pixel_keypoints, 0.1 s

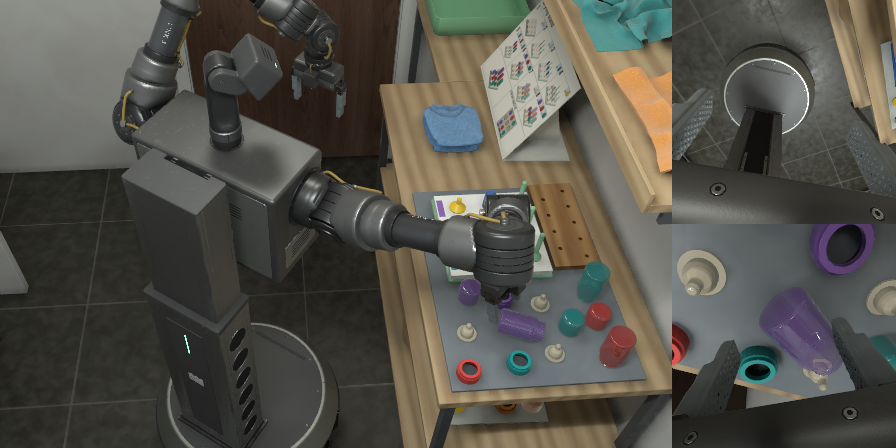R 377 183 1640, 17 72 68, 68 -58 45, 76. L -42 -295 1783, -2 65 76, 85 41 -32, 110. Base. Camera 1458, 2 -64 -76

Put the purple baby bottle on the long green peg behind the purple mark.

R661573511658650505676605508 L482258500 B500500500
